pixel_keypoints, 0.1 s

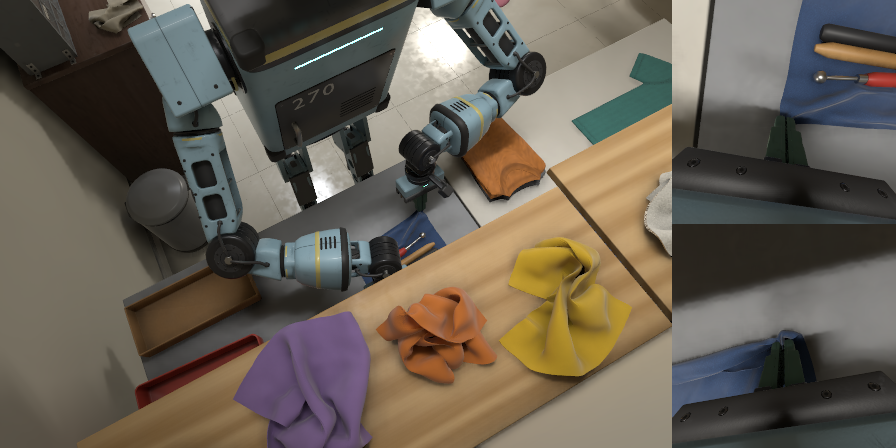R 146 208 1015, 22 66 72, -88 45 -14, 4. L 224 -49 1100, 17 56 81, -89 45 -12, 1. Base. Camera 1045, -6 -37 -93

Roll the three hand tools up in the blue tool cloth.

R552584500563621501553630500 L580424508578470508583466507 B500500500
